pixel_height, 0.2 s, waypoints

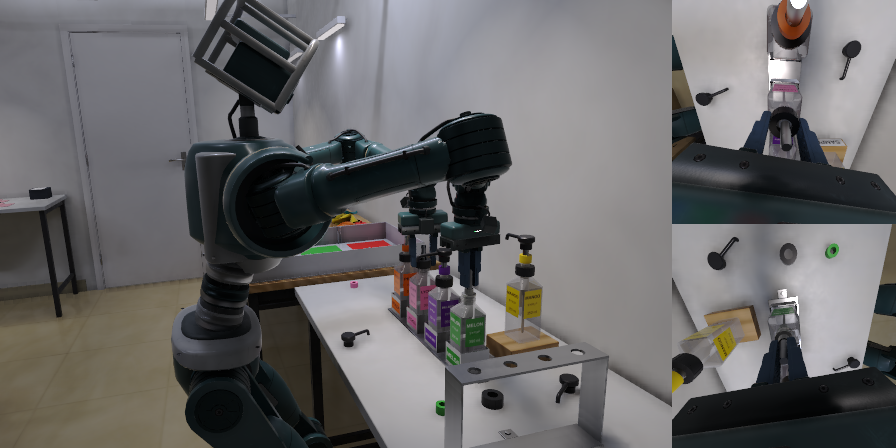R 257 330 953, 0 100 0, -93 0 -36, 11. L 199 347 1154, 1 100 0, 100 -1 8, 36. Base. Camera 524, -1 21 98, 100 4 0

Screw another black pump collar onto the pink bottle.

R468279193500500500489 L422261174500500500464 B500500500
